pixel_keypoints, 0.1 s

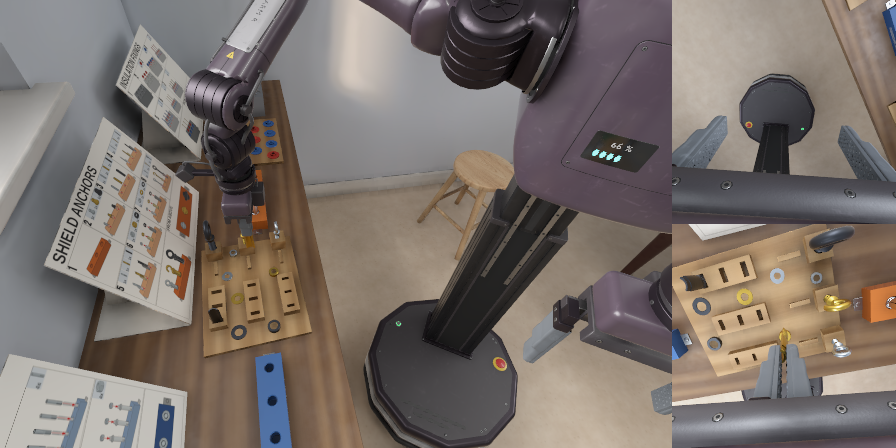R -184 8 725, -5 67 74, -9 -74 66, 5. L 258 148 348, -5 66 75, -92 -32 23, 110. Base. Camera 730, 5 -66 -75

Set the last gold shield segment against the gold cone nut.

R401407540410478539411469533 L853638500690683500832764500 B500500500
